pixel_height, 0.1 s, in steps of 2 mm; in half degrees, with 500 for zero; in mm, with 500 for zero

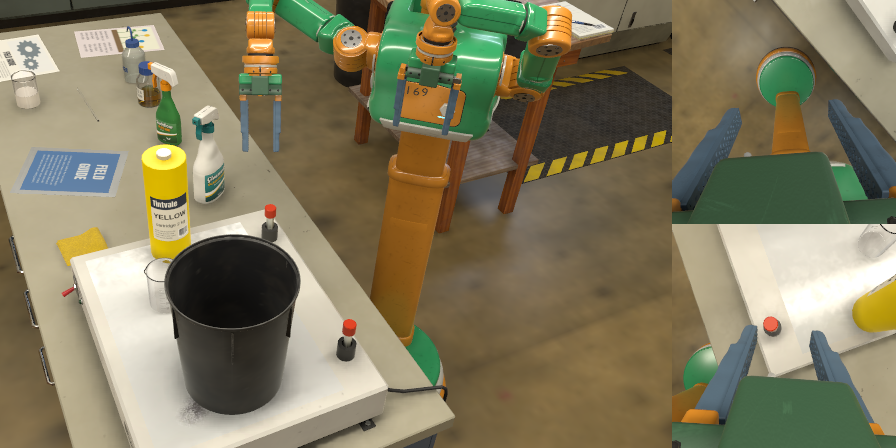R -77 821 1202, 6 88 -48, -100 4 -5, 48. L 220 718 1162, 0 100 0, -98 0 21, 80. Camera 1904, 6 64 76, 100 -9 0

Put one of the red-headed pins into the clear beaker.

R264163522485492500500 L420122593500500500500
